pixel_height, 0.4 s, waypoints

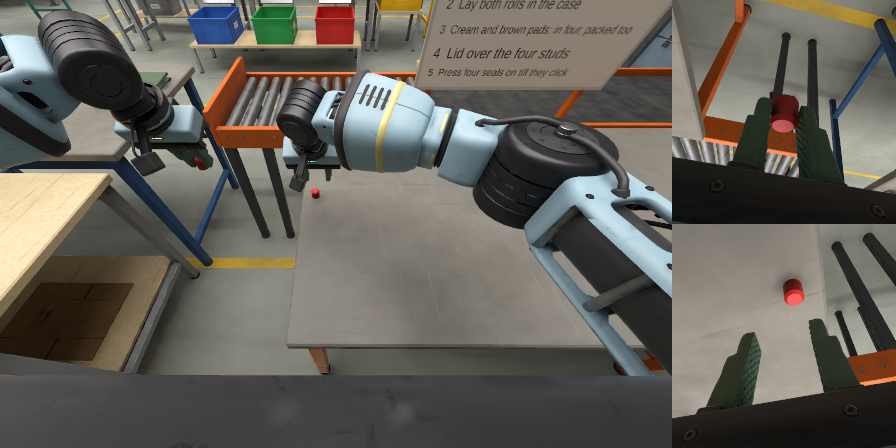R -45 388 438, 2 93 37, -100 1 2, 40. L -265 297 380, 1 93 38, -100 0 1, 21. Base. Head 0 53. Camera 485, 0 80 60, 100 0 0

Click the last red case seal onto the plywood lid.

R314182068500499500500 L198159187500500500479
